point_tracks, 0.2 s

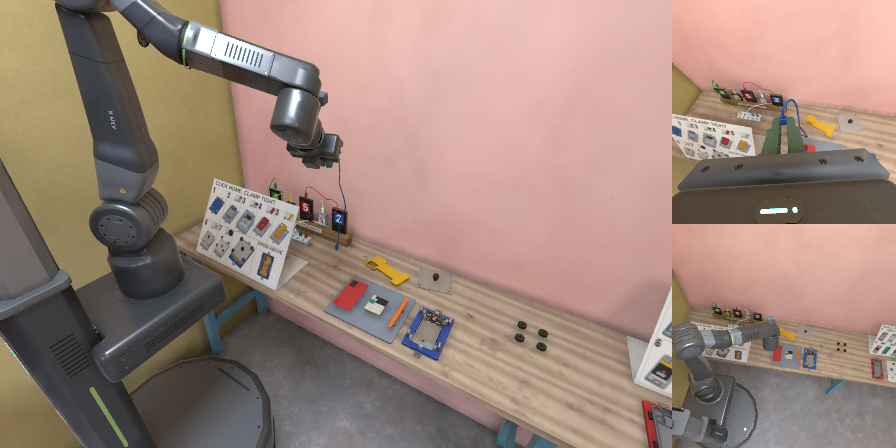R -24 -152 811, 23 17 96, 95 17 -25, 8. Base. Camera 711, 2 -85 -52
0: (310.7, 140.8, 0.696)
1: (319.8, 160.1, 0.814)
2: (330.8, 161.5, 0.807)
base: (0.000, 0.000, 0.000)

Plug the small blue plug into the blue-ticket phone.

0: (310.4, 151.9, 0.711)
1: (320.9, 169.4, 0.828)
2: (328.5, 170.4, 0.823)
